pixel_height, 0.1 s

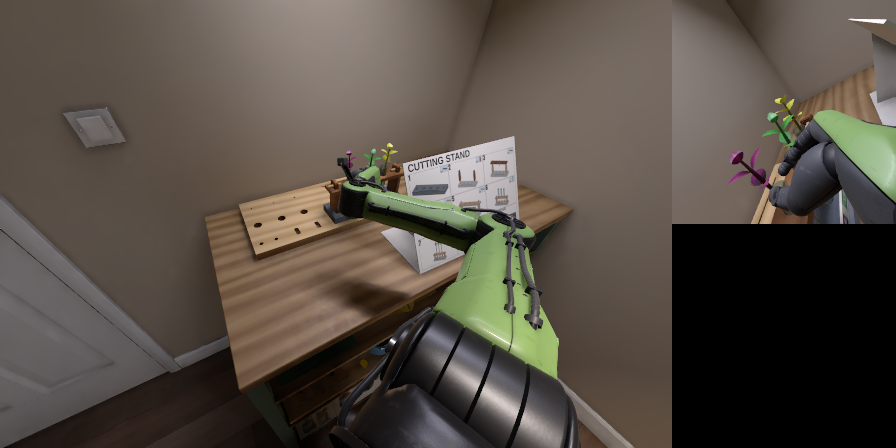R 54 357 664, -40 34 85, 90 -3 43, 7, tips 15 31 124, 15 62 125, 6 44 74, -10 40 66. Base. Head -49 40. Camera 539, 0 64 76, 100 0 0

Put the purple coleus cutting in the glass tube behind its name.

R355172189503504498500t500500500i499501500m500500500r500500500 B500500500
